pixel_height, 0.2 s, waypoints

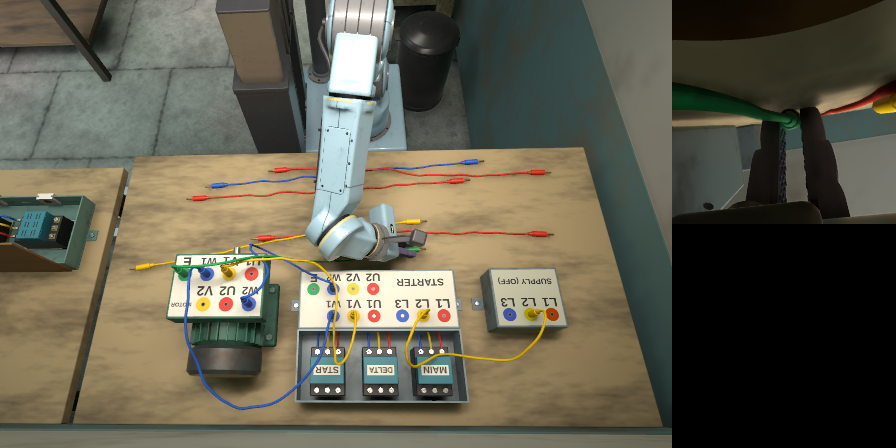R 114 765 270, 74 67 5, -6 0 100, 10. Base. Camera 779, -4 92 40, 100 4 0

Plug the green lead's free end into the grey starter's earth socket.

R409249022499498503490 B500500500
